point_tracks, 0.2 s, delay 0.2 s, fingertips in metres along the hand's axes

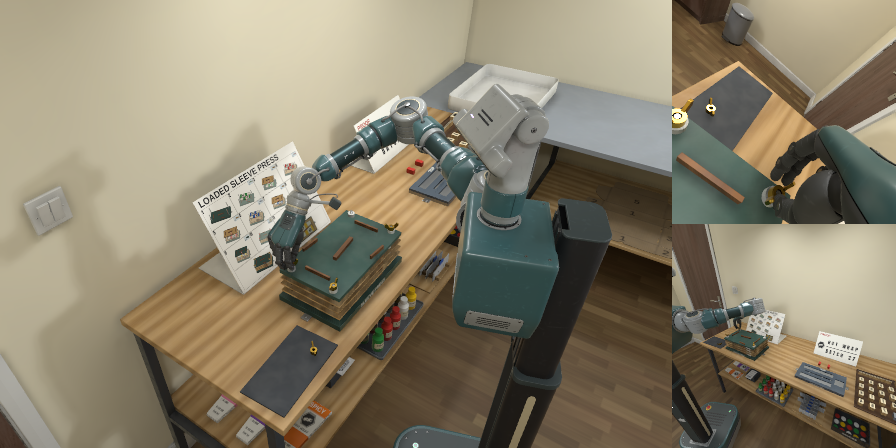R -118 101 1357, 0 79 61, -51 53 -68, 11, tips 9 35 123, 24 60 126, 7 63 126, -10 40 65, -22 39 58. Base. Camera 1062, 0 -79 -61
0: (288.0, 225.3, 1.283)
1: (294.0, 257.5, 1.367)
2: (287.3, 264.2, 1.346)
3 thumb: (0.009, 0.035, 0.123)
4 index: (0.024, 0.060, 0.126)
5 middle: (0.007, 0.063, 0.126)
6 ring: (-0.010, 0.040, 0.065)
7 little: (-0.022, 0.039, 0.058)
base: (0.000, 0.000, 0.000)

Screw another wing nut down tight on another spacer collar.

0: (288.0, 225.3, 1.288)
1: (291.4, 256.8, 1.374)
2: (290.1, 264.8, 1.348)
3 thumb: (0.015, 0.033, 0.124)
4 index: (0.024, 0.060, 0.125)
5 middle: (0.006, 0.059, 0.125)
6 ring: (-0.010, 0.040, 0.064)
7 little: (-0.021, 0.039, 0.058)
